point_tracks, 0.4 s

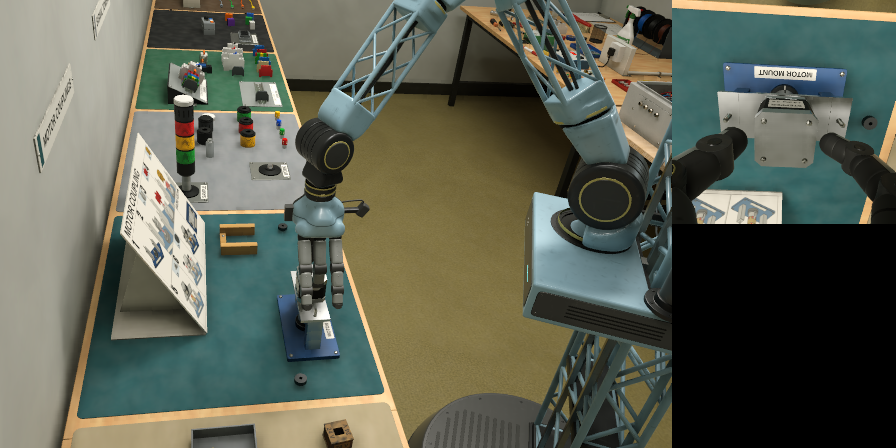R -48 90 1256, -10 83 54, 19 55 -81, 66, tips 0 -46 175, 30 113 166, 0 43 178, -30 118 162. Camera 930, 10 -83 -55
0: (316.2, 217.9, 1.191)
1: (308.1, 254.7, 1.290)
2: (314.8, 280.2, 1.221)
3: (0.000, -0.046, 0.175)
4: (0.030, 0.113, 0.166)
5: (0.000, 0.043, 0.178)
6: (-0.030, 0.118, 0.162)

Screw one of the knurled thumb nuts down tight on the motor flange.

0: (312.7, 185.3, 1.214)
1: (305.1, 223.7, 1.314)
2: (311.3, 247.2, 1.244)
4: (0.030, 0.124, 0.158)
6: (-0.030, 0.125, 0.157)
